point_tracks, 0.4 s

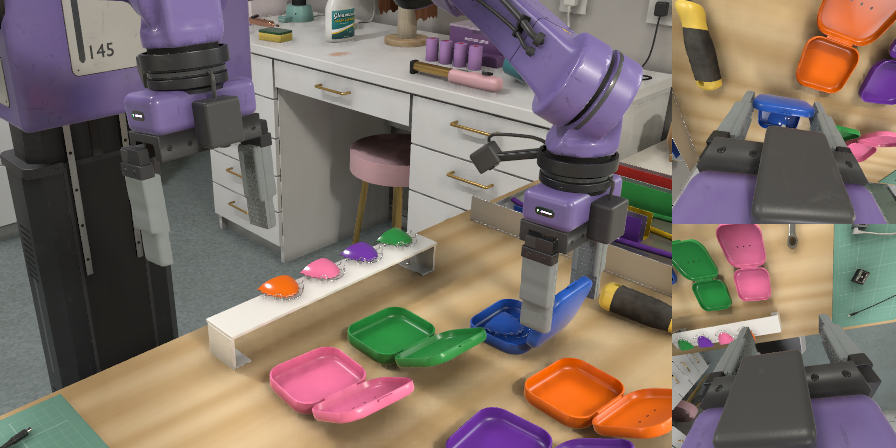R -105 5 619, 10 94 32, -74 28 -61, 94. L 220 74 711, 2 92 40, -72 29 -63, 79. Camera 429, 0 -91 -42
0: (188.7, 87.6, 0.581)
1: (264.5, 210.5, 0.654)
2: (151.7, 249.2, 0.584)
10: (573.5, 183.4, 0.663)
11: (532.4, 317.5, 0.680)
12: (586.0, 280.9, 0.743)

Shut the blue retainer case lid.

0: (188.9, 87.5, 0.581)
1: (264.7, 210.4, 0.655)
2: (151.8, 249.0, 0.585)
10: (549.1, 176.7, 0.679)
11: (528.5, 312.8, 0.684)
12: (580.2, 277.5, 0.744)
